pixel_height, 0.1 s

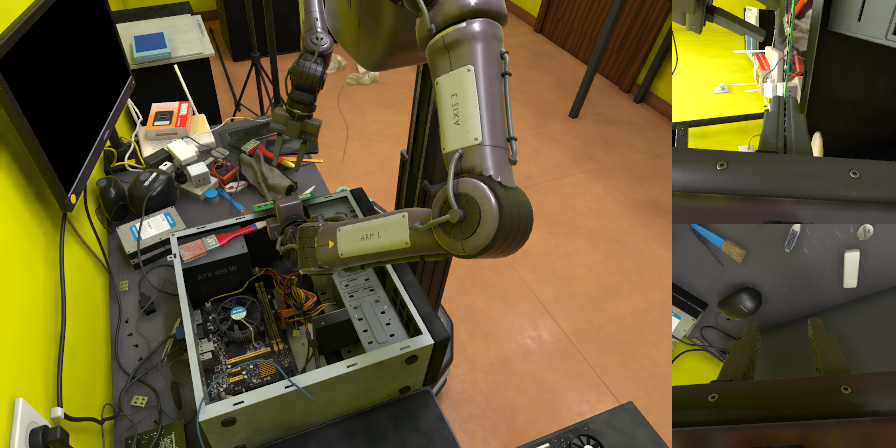R -120 724 907, -28 91 -32, 96 23 -18, 42. L -119 700 733, -32 34 88, 11 94 -32, 0. Base. Camera 901, 0 72 70, 100 0 0

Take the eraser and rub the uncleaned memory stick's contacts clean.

R295179135499493490496 L280211185501500499500 B500500500
